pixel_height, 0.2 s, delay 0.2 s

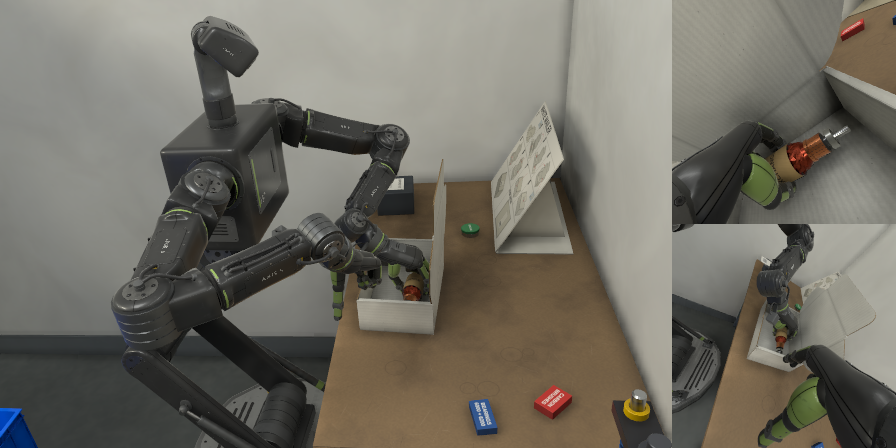R -41 702 977, -1 100 0, 52 1 85, 96, tips 15 -12 123, 24 105 125, 6 106 125, -10 40 66, -21 39 60. L 97 861 1208, 19 98 0, -97 19 18, 35, tips 10 -20 124, 23 -69 125, 6 -71 125, -10 -43 55, -22 -42 50. Base. Camera 884, -5 48 88, 99 11 0

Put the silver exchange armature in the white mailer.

R353296181500500500499t499500500i500501500m500500500r500500500l500500500 L414288025500499500485t512459484i498522492m499521492r500500500l501501501 B500500500
